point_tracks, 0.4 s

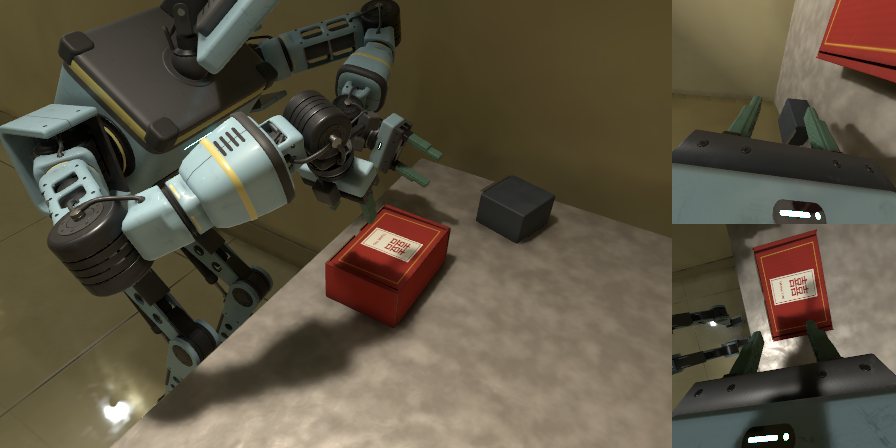R 26 -26 884, 25 51 83, 84 32 -45, 60. L 187 -112 1088, 80 55 -26, -24 67 70, 60. Base. Camera 727, 0 -79 -61
0: (332.7, 163.5, 0.785)
1: (330.8, 200.0, 0.902)
2: (372.3, 214.9, 0.867)
10: (379.4, 137.1, 1.119)
11: (421.2, 181.8, 1.116)
12: (435.4, 152.1, 1.060)
base: (0.000, 0.000, 0.000)

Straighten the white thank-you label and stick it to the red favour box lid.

done
